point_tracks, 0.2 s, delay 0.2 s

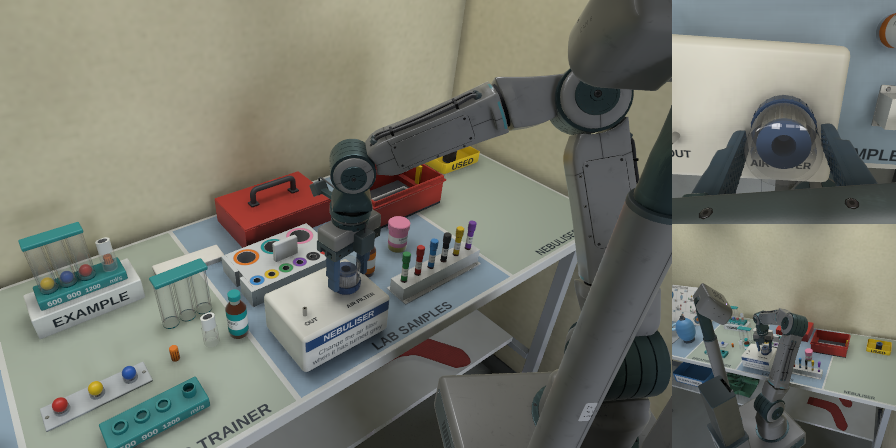R 22 93 936, -2 82 57, 72 -39 58, 61. Camera 736, 1 -82 -57
0: (349.1, 219.7, 0.867)
1: (330.8, 284.2, 0.913)
2: (362.2, 264.2, 0.959)

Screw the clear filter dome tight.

0: (349.5, 219.3, 0.868)
1: (337.9, 282.6, 0.916)
2: (356.2, 264.6, 0.958)
